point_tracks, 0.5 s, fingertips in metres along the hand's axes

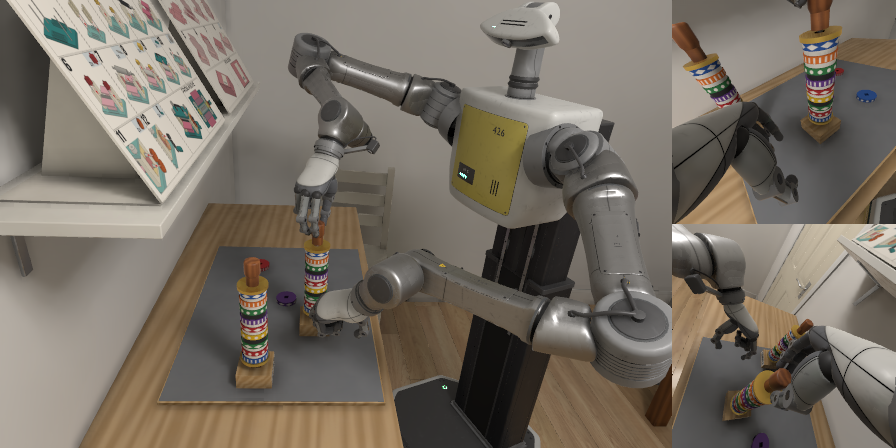R -39 2 978, -5 89 45, -47 37 -80, 35, tips 14 25 134, 26 76 135, 7 76 135, -11 43 71. L 8 217 941, 7 71 70, 97 11 -21, 38, tips 13 -13 128, 16 -89 130, 7 -47 80, -11 -44 71. Base. Camera 1569, 5 -90 -44
0: (319.0, 171.2, 0.924)
1: (323.1, 219.4, 1.000)
2: (310.4, 229.1, 0.956)
3 thumb: (0.014, 0.025, 0.134)
4 index: (0.026, 0.076, 0.135)
5 middle: (0.007, 0.076, 0.135)
6 ring: (-0.011, 0.043, 0.071)
10: (334.8, 293.5, 0.857)
11: (353.0, 330.9, 0.935)
12: (325.4, 326.3, 0.948)
13 thumb: (0.013, -0.013, 0.128)
14 index: (0.016, -0.089, 0.130)
15 middle: (0.007, -0.047, 0.080)
16 ring: (-0.011, -0.044, 0.071)
base: (0.000, 0.000, 0.000)

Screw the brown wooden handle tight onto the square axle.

0: (318.4, 170.9, 0.924)
1: (313.0, 218.7, 1.000)
2: (319.9, 229.9, 0.953)
10: (335.2, 293.8, 0.856)
11: (353.5, 331.2, 0.934)
12: (325.7, 326.6, 0.946)
13 thumb: (0.013, -0.013, 0.129)
